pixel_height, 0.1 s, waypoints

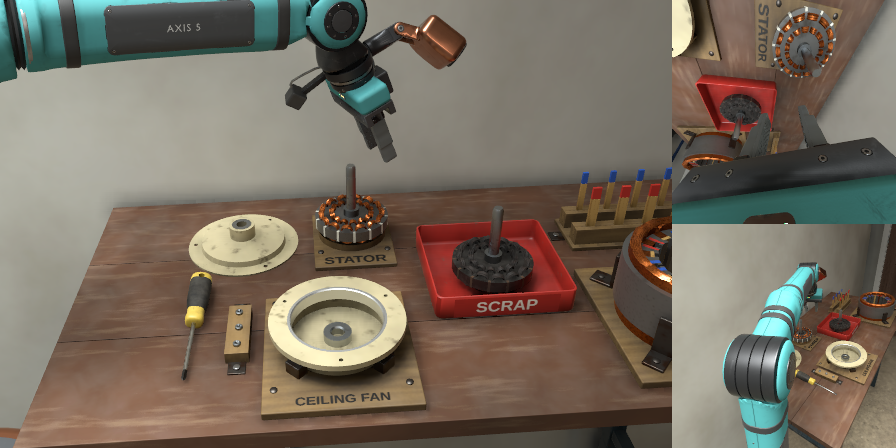R 54 451 928, 32 93 15, -43 0 90, 40. Camera 639, -1 53 84, 100 3 0

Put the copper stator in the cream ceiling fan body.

R344154160500493500501
